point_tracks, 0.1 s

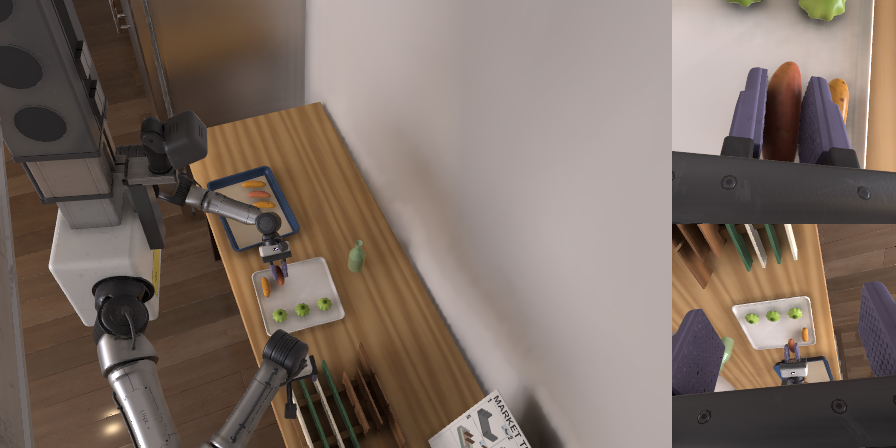R -105 355 1353, -1 54 84, -96 23 -16, 94. L -183 166 1927, 21 98 3, -95 21 -21, 24. Base. Camera 2579, 5 -60 -80
0: (286.2, 359.8, 1.251)
1: (313.2, 370.8, 1.362)
2: (265.1, 384.3, 1.344)
10: (271.4, 237.9, 1.923)
11: (272.6, 275.2, 1.922)
12: (285.7, 272.1, 1.932)
base: (0.000, 0.000, 0.000)

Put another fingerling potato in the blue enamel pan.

0: (286.1, 359.8, 1.252)
1: (313.1, 370.8, 1.362)
2: (264.9, 384.4, 1.344)
10: (267.4, 229.7, 1.922)
11: (275.2, 265.6, 1.926)
12: (281.0, 263.8, 1.931)
